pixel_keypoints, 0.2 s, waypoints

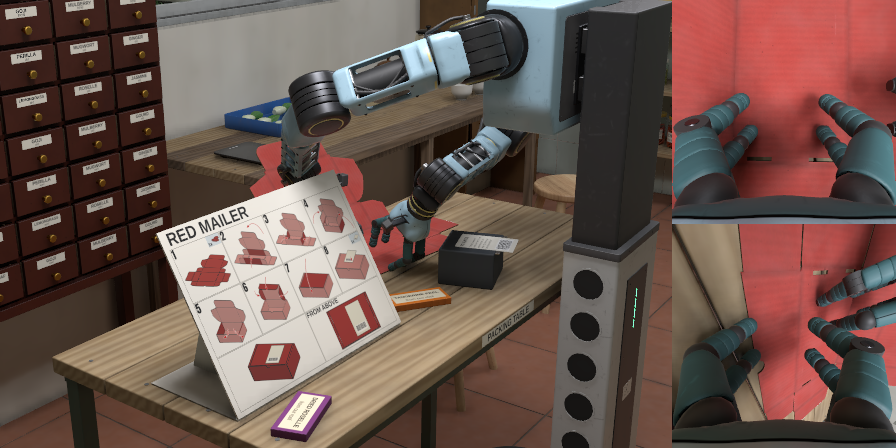R 110 56 1978, -41 63 66, -57 -74 35, 48, tips 19 -33 131, 19 31 131, -19 30 131, -19 -34 131. L 12 37 2057, 39 66 64, 71 23 -67, 66, tips 18 41 131, 19 -41 131, -19 -37 131, -19 44 131. Base. Camera 739, -1 -94 -33

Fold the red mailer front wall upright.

R575480502558551503540517501t500503500i500495499m500496499r500505500 L482476502520539501490523503t500500500i500500500m500488501r500494502 B500500500
